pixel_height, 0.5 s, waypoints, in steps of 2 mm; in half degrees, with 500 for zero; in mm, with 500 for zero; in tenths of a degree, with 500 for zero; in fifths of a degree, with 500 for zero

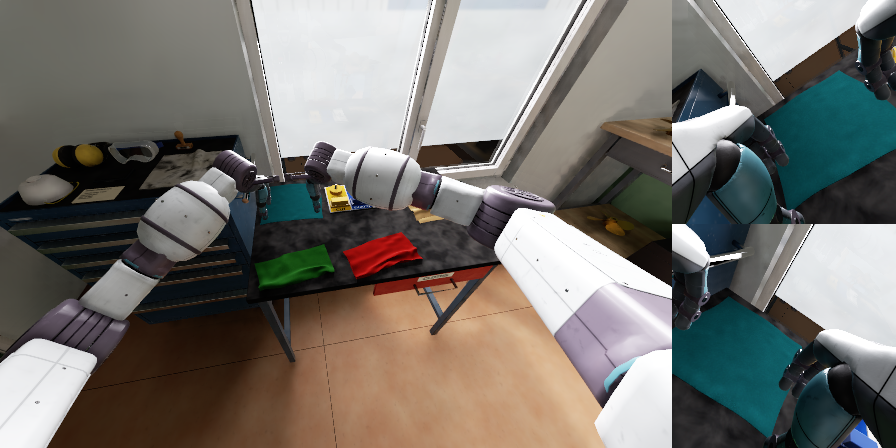R -77 537 659, 0 100 -1, -18 1 98, 60, tips 21 17 153, 30 98 155, 6 98 155. L -260 541 625, 0 100 -2, 16 -2 -99, 60, tips 21 -18 153, 30 -98 155, 6 -98 154. Base. Head -10 45. Camera 1427, 0 71 71, 100 0 0

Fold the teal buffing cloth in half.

R312191429501500500500t500500500m500500500 L267196427501500500501t500500500i500500500m500500500 B500500500 E501500
